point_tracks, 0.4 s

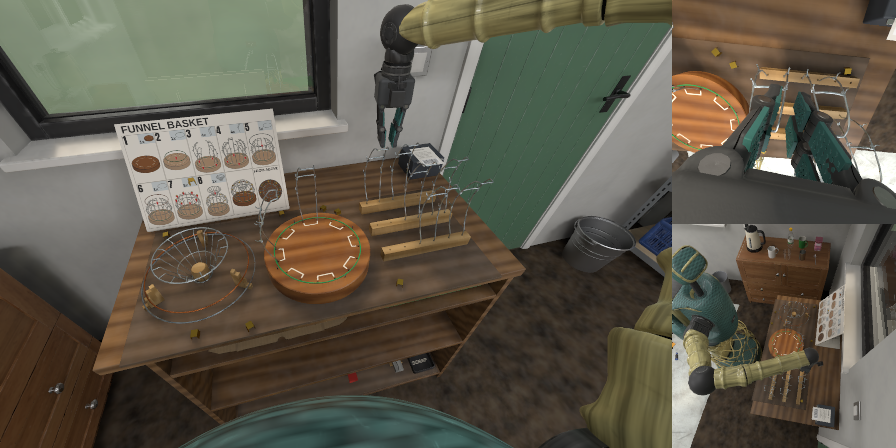R 134 -226 742, 0 73 68, 100 -3 4, 17. Base. Head -9 44. Camera 1458, 0 -71 -70
0: (393.0, 87.0, 0.660)
1: (379.4, 136.0, 0.741)
2: (393.6, 135.7, 0.742)
base: (0.000, 0.000, 0.000)
head: (-0.159, 0.774)

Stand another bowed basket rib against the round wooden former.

0: (391.3, 100.2, 0.679)
1: (381.4, 146.4, 0.761)
2: (388.9, 146.2, 0.762)
